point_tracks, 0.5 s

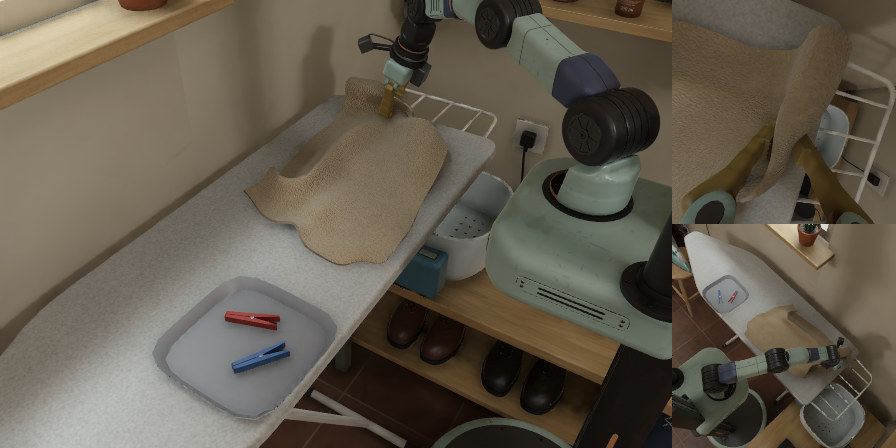R 105 -230 1188, -22 61 76, 53 -58 62, 8. Camera 1492, 0 -77 -64
0: (406.8, 56.3, 1.097)
1: (384.7, 109.6, 1.179)
2: (391.5, 103.0, 1.197)

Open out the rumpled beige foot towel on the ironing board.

0: (407.5, 60.0, 1.108)
1: (385.5, 111.1, 1.193)
2: (391.6, 104.9, 1.209)
